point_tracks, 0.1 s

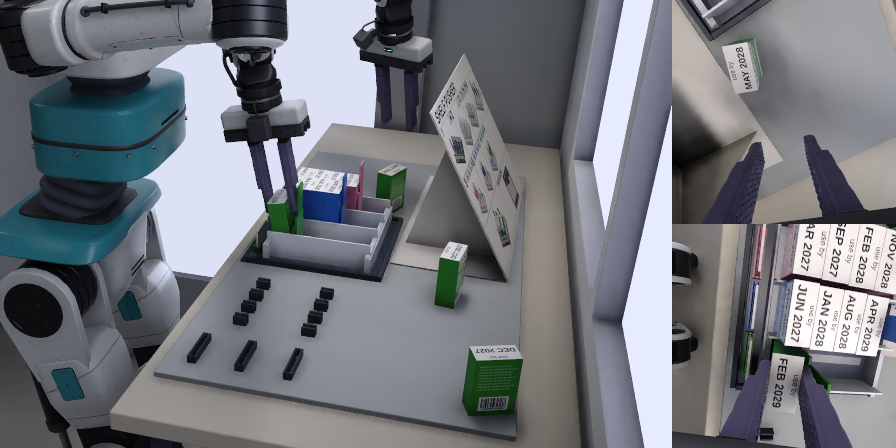R -88 -33 1333, 16 91 39, 96 -5 -26, 29. L 120 -202 1563, 9 80 59, -82 -28 50, 44. Base. Camera 632, 5 -91 -42
0: (267.2, 132.8, 1.286)
1: (266.9, 203.4, 1.340)
2: (295.4, 201.7, 1.327)
10: (395.0, 59.8, 1.491)
11: (383.7, 113.7, 1.579)
12: (412.3, 121.0, 1.547)
base: (0.000, 0.000, 0.000)

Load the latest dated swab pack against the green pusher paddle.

0: (280.3, 139.3, 1.290)
1: (270.9, 208.4, 1.344)
2: (299.1, 210.0, 1.333)
10: (395.3, 59.7, 1.491)
11: (383.9, 113.7, 1.578)
12: (412.5, 121.0, 1.546)
